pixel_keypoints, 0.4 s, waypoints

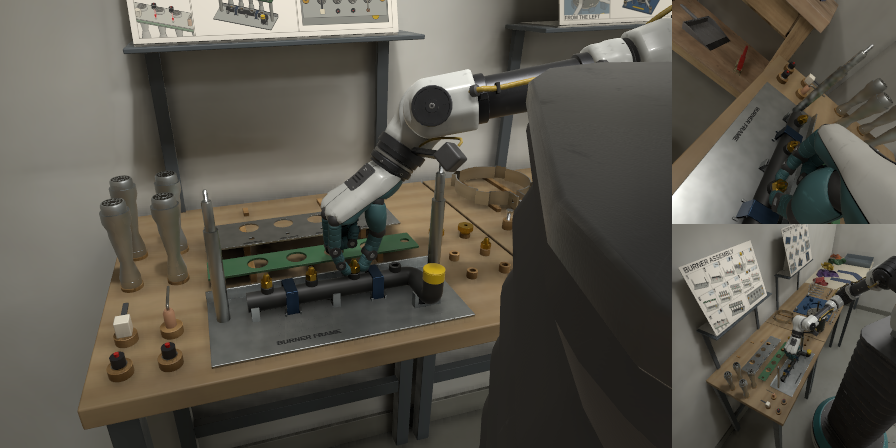R 25 55 659, 3 90 44, -96 15 -24, 1, tips 14 35 124, 16 59 125, 7 44 70, -10 40 62, -21 40 56. Base. Camera 393, -2 -90 -44

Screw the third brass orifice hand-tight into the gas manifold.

R517435499523560490512556508t502510497i501490497m500500496r500500496l500500498 B500500500
